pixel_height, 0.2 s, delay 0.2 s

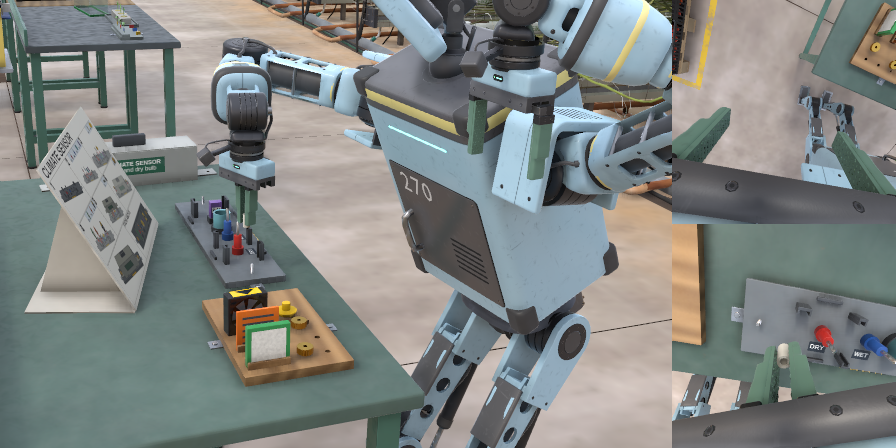R -149 640 1660, 0 100 -1, -70 0 71, 12. L 234 352 1164, 0 100 0, -51 0 86, 110. Base. Camera 754, 1 36 93, 100 -4 0

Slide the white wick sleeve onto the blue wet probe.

R232198119500511500497 L504156402500500500500 B500500500
